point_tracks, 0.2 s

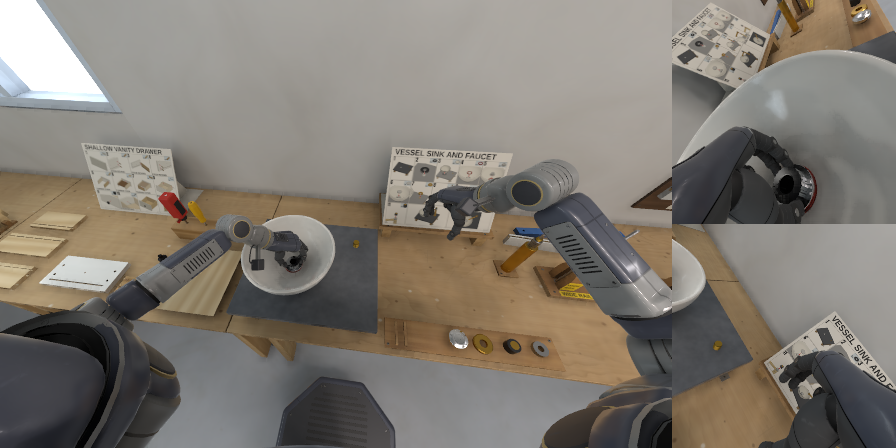R 267 -2 575, 0 65 76, -36 -71 61, 70, tips 15 4 125, 23 89 126, 6 89 125, -10 40 66, -21 39 60. L -140 121 729, 0 65 76, -92 30 -26, 34, tips 16 -21 124, 24 -71 126, 6 -70 125, -10 -41 61, -22 -40 55. Base. Camera 1538, 0 -65 -76
0: (458.6, 185.8, 0.484)
1: (450.8, 235.1, 0.548)
2: (428.2, 210.4, 0.602)
3: (0.015, 0.004, 0.125)
4: (0.023, 0.089, 0.126)
5: (0.006, 0.089, 0.125)
6: (-0.010, 0.040, 0.066)
7: (-0.021, 0.039, 0.060)
10: (286.0, 238.1, 0.638)
11: (284.0, 263.1, 0.722)
12: (300.0, 257.4, 0.736)
13: (0.016, -0.021, 0.124)
14: (0.024, -0.071, 0.126)
15: (0.006, -0.070, 0.125)
16: (-0.010, -0.041, 0.061)
17: (-0.022, -0.040, 0.055)
base: (0.000, 0.000, 0.000)

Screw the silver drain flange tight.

0: (458.6, 185.6, 0.484)
1: (450.7, 235.0, 0.548)
2: (428.2, 210.3, 0.602)
10: (285.9, 238.0, 0.638)
11: (286.0, 260.0, 0.729)
12: (298.0, 260.3, 0.728)
13: (0.017, -0.047, 0.117)
14: (0.022, -0.054, 0.122)
15: (0.006, -0.059, 0.121)
17: (-0.021, -0.040, 0.055)
base: (0.000, 0.000, 0.001)
